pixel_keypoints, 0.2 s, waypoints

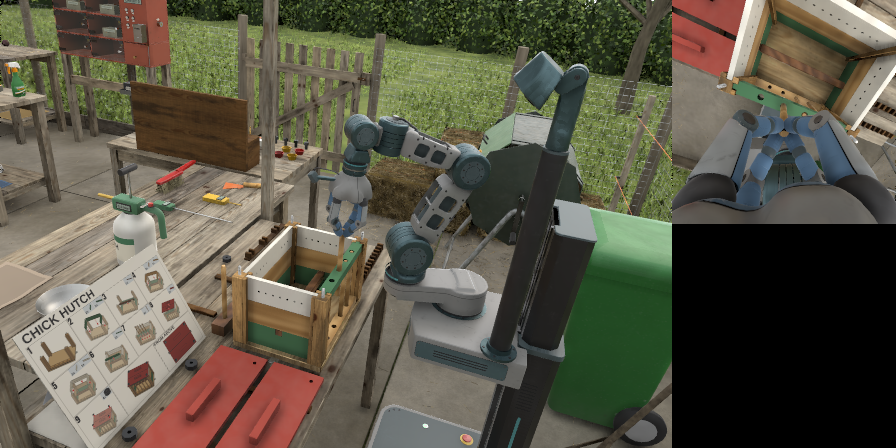R 18 13 1299, -16 88 45, 65 -25 72, 7, tips 0 -13 156, 13 0 157, 0 13 157, -13 0 157. Base. Camera 950, 8 -89 -45

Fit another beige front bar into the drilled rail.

R513458510503522512507519508t500521487i464499472m500464472r536499472 B500500500
